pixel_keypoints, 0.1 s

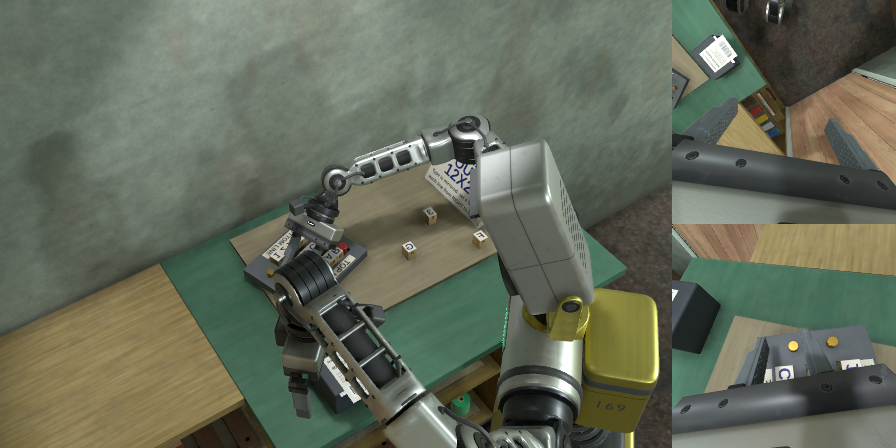R -86 96 1752, -42 90 15, -81 -44 38, 41. L -30 211 1172, 4 67 74, -23 73 -65, 110. Base. Camera 1453, -4 -67 -74

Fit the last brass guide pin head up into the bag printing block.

R482480454488572470443544468 L473647500 B500500500
